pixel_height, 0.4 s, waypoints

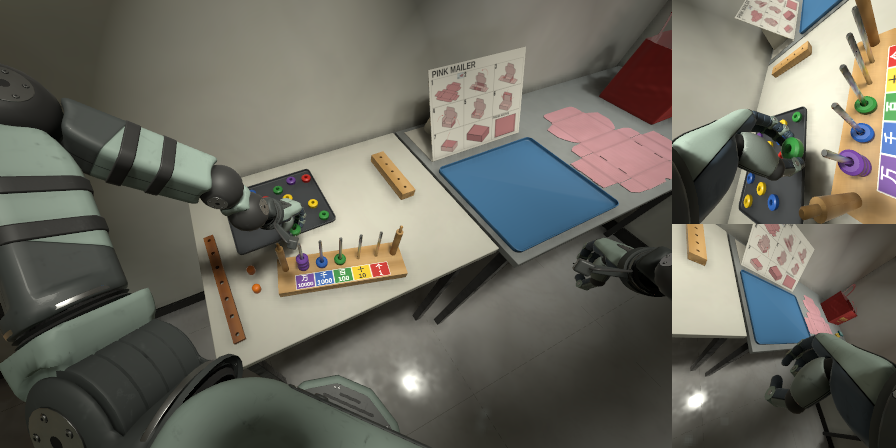R 439 456 215, 0 100 0, 48 0 88, 9, tips 15 24 91, 15 55 91, 5 37 62, -9 34 55. L -104 557 382, 0 100 0, -42 0 -91, 26, tips 12 -20 105, 21 -58 106, 5 -59 105, -8 -34 49. Base. Head 21 54. Camera 693, 0 81 58, 100 0 0

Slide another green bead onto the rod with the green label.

R577272237500500500500t500500500i500500500m500500499r500500500 L328228171500490500485t500492499i499504499m500504499r500499499 B500500500 E499500
